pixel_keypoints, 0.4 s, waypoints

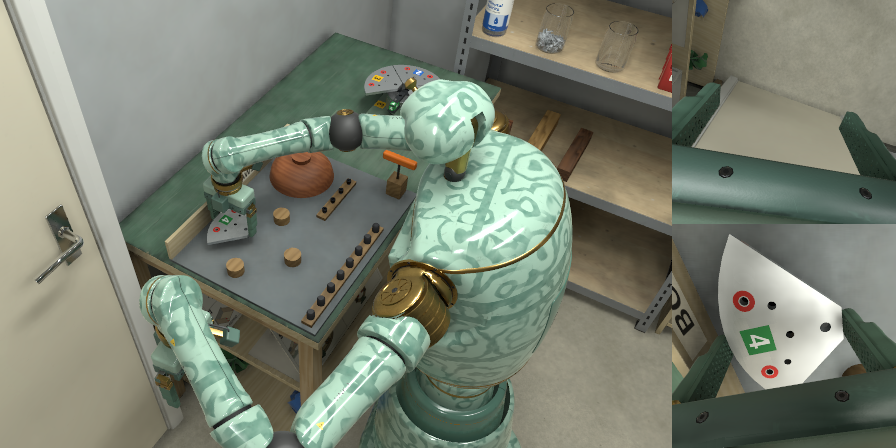R -244 -4 1537, -2 67 74, 87 38 -32, 98. L -251 258 1129, -1 68 73, -38 67 -63, 110. Base. Camera 1178, 2 -68 -74

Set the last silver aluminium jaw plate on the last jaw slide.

R393425487380468487418493489 L345661500
